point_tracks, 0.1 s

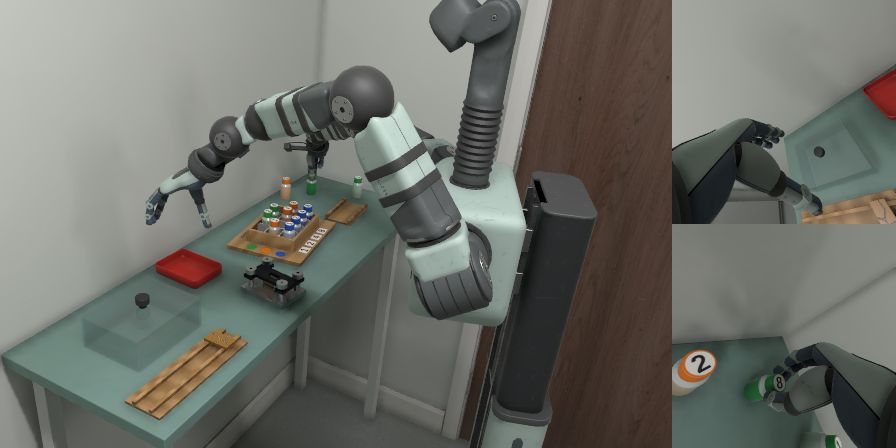R -72 -149 1985, -7 88 48, 2 -48 88, 21, tips 13 23 105, 20 57 106, 6 57 105, -8 34 55. L -286 -8 1205, -8 89 45, 99 13 -10, 81, tips 13 10 103, 18 -89 104, 3 -89 105, -11 -90 102. Base. Camera 825, 8 -89 -45
0: (313.3, 136.9, 1.928)
1: (310.8, 176.8, 1.967)
2: (311.5, 171.3, 2.003)
3: (0.013, 0.023, 0.105)
4: (0.020, 0.057, 0.106)
5: (0.006, 0.057, 0.105)
6: (-0.008, 0.034, 0.055)
10: (177.9, 157.4, 1.151)
11: (206.4, 222.1, 1.200)
12: (153.8, 214.8, 1.210)
13: (0.013, 0.010, 0.103)
14: (0.018, -0.089, 0.104)
15: (0.003, -0.089, 0.105)
16: (-0.011, -0.090, 0.102)
base: (0.000, 0.000, 0.000)

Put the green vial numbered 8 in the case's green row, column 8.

0: (313.3, 136.8, 1.928)
1: (310.8, 176.5, 1.968)
2: (311.5, 171.3, 2.002)
3: (0.013, 0.021, 0.105)
4: (0.020, 0.054, 0.105)
5: (0.006, 0.055, 0.105)
6: (-0.008, 0.034, 0.056)
10: (178.0, 157.4, 1.151)
11: (206.4, 222.1, 1.200)
12: (153.8, 214.8, 1.209)
